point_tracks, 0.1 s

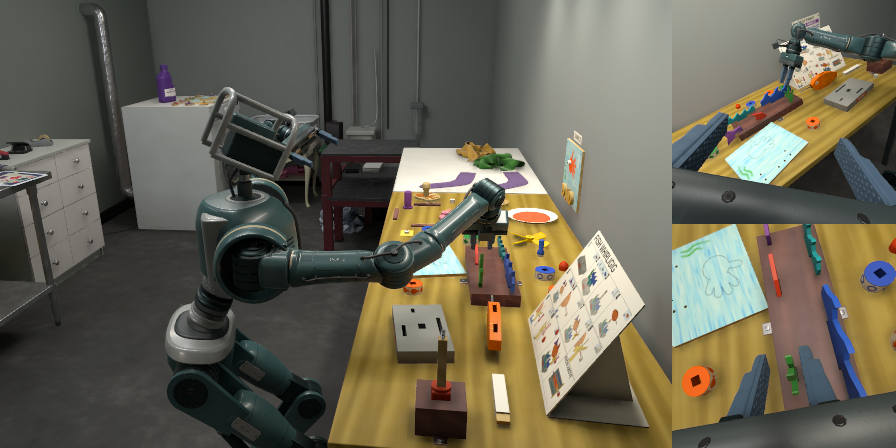R 385 53 1561, 12 59 80, 99 1 -15, 32. L -43 -221 1815, 76 43 -49, -64 63 -44, 110. Base. Camera 709, -3 -95 -32
0: (484.4, 215.8, 1.465)
1: (470.6, 243.0, 1.565)
2: (490.6, 243.3, 1.557)
10: (292.9, 137.1, 1.874)
11: (307.1, 163.4, 1.787)
12: (334.7, 139.2, 1.844)
base: (0.000, 0.000, 0.000)

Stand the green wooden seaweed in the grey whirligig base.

0: (484.0, 220.7, 1.467)
1: (470.4, 247.6, 1.566)
2: (490.4, 248.0, 1.558)
